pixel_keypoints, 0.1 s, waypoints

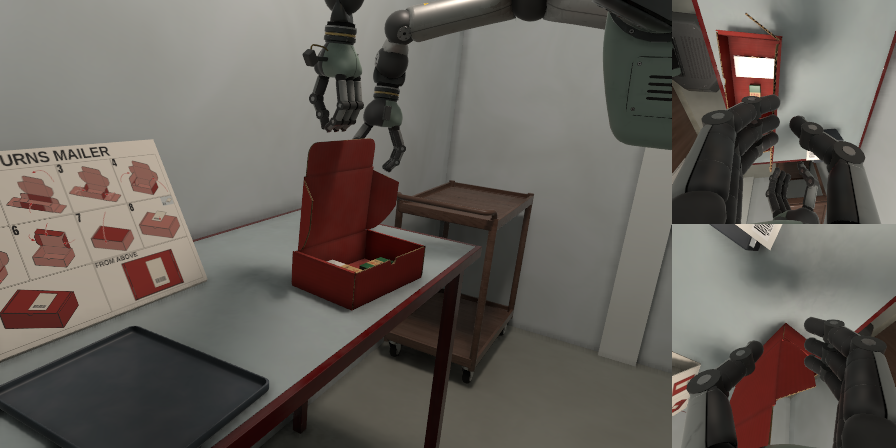R 95 -148 1221, -14 97 19, 99 12 11, 43, tips 0 -31 145, 23 29 147, 0 29 147, -23 29 147. L -8 -200 1000, -10 94 31, -76 -28 59, 10, tips 0 15 145, 23 -13 146, 0 -12 147, -23 -12 147. Base. Camera 407, 6 -96 -28

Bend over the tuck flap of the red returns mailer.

R546331500524404500552409501t500501500i500501500m500500500r500500500 L502252500491346498499348503t500496500i500504500m500505500r500505500 B500500500
